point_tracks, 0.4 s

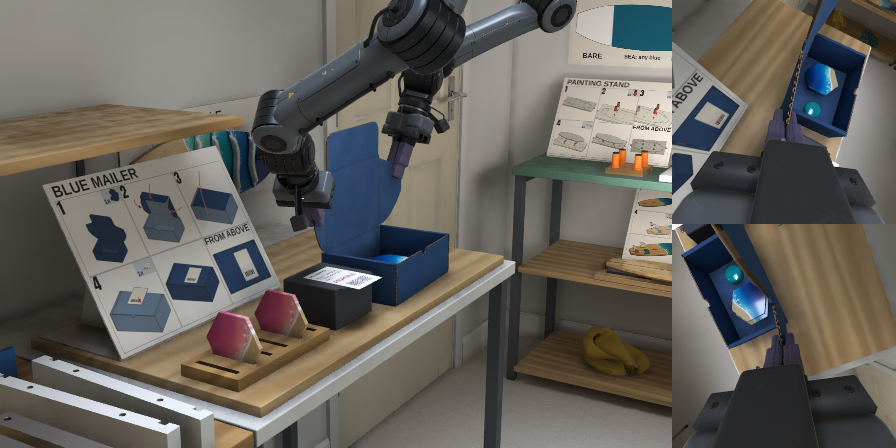R 122 -108 1923, -29 95 -6, -71 -17 69, 6. L -37 -12 1659, 18 50 85, 97 6 -24, 6. Base. Camera 589, -1 -97 -25
0: (410.3, 116.3, 1.930)
1: (398.4, 171.8, 1.914)
2: (388.9, 170.1, 1.932)
10: (300.2, 180.6, 1.557)
11: (321.4, 216.8, 1.656)
12: (307.4, 216.0, 1.662)
base: (0.000, 0.000, 0.000)

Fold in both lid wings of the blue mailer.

0: (422.9, 119.0, 1.893)
1: (401.2, 173.8, 1.895)
2: (397.4, 172.0, 1.913)
10: (339.3, 180.5, 1.556)
11: (335.6, 216.0, 1.661)
12: (324.7, 216.6, 1.657)
